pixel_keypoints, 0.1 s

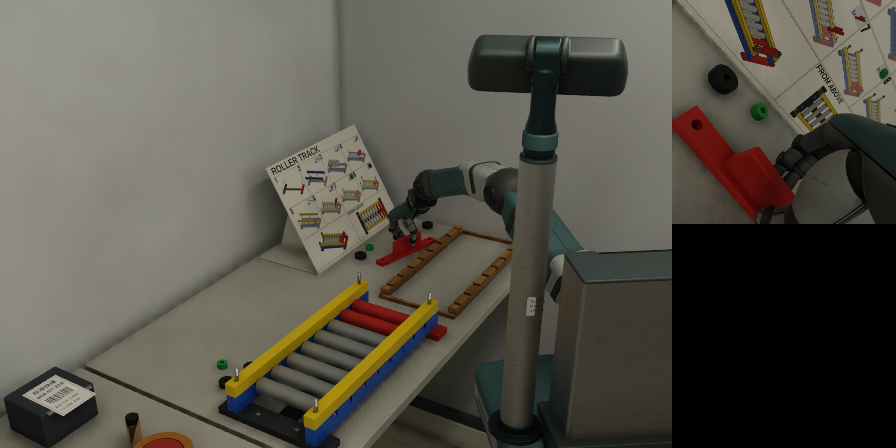R 189 43 2117, 23 79 56, -66 -30 69, 25, tips 16 27 124, 24 67 126, 6 68 125. Base. Camera 955, -2 -91 -41

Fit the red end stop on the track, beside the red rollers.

R561468500574525501564519498t500504500i500494500m500495500 B500500500
